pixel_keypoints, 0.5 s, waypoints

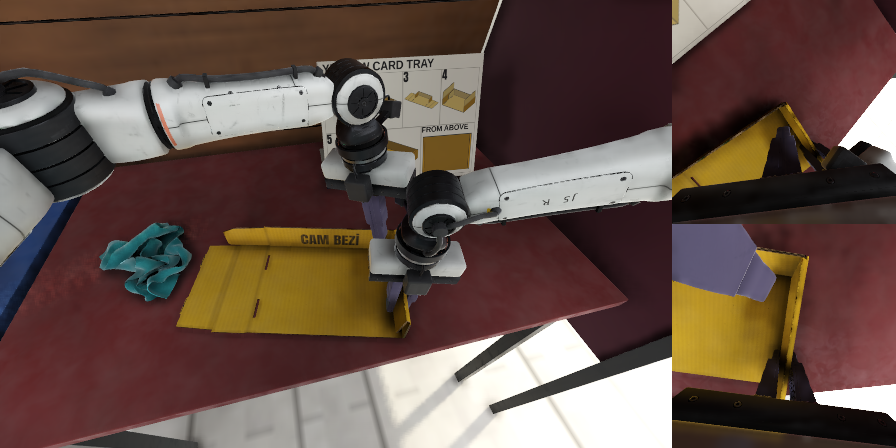R 114 148 508, 0 66 75, 100 3 -3, 15. L 81 15 506, 24 65 72, 87 18 -46, 0. Base. Head 0 49. Camera 496, 0 -66 -75

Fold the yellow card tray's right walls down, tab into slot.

R573565500552616500568618500 L553457543567523539552525532 B500500500 E500499
